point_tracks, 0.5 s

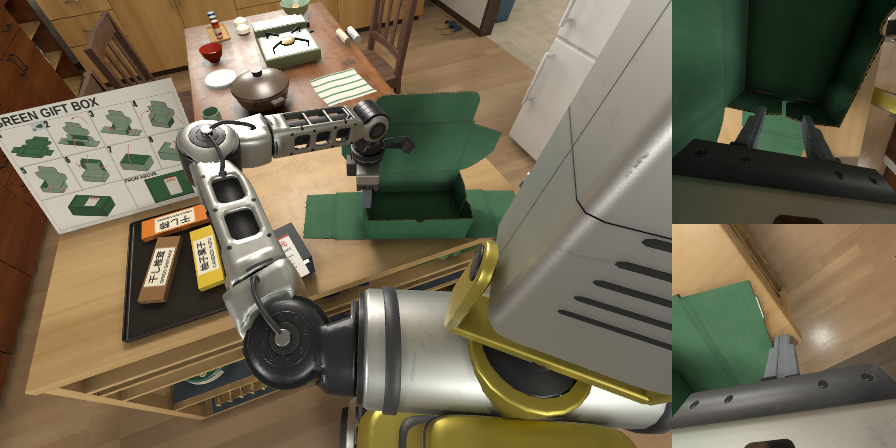R 493 -29 786, 6 58 81, 100 1 -8, 0. L 74 -73 757, 6 57 82, -5 82 -57, 49. Base. Camera 662, -5 -58 -81
0: (555.9, 178.3, 0.689)
1: (527.1, 211.4, 0.787)
2: (535.4, 211.4, 0.786)
10: (366.7, 155.7, 0.659)
11: (365.6, 204.2, 0.737)
12: (365.3, 182.2, 0.776)
base: (0.000, 0.000, 0.000)

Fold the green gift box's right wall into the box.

0: (550.2, 170.4, 0.686)
1: (521.9, 204.6, 0.785)
2: (530.2, 204.4, 0.784)
10: (366.2, 158.3, 0.666)
11: (365.0, 206.3, 0.743)
12: (364.8, 184.4, 0.784)
